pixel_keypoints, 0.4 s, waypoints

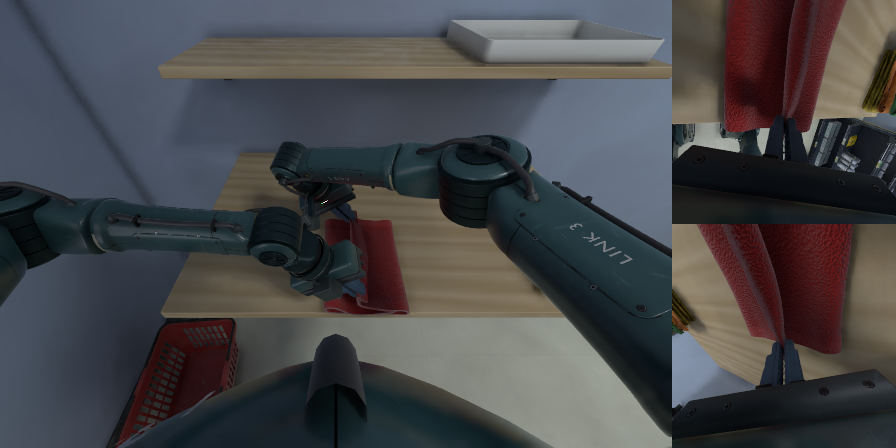R 30 -20 618, 53 42 74, -84 38 38, 4. L 37 118 477, 54 49 68, 84 -38 -39, 4. Base. Head 0 45. Camera 1260, 0 -71 -71

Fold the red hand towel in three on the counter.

R477457525510491521504495517 L473568533518599526509604522 B500500500
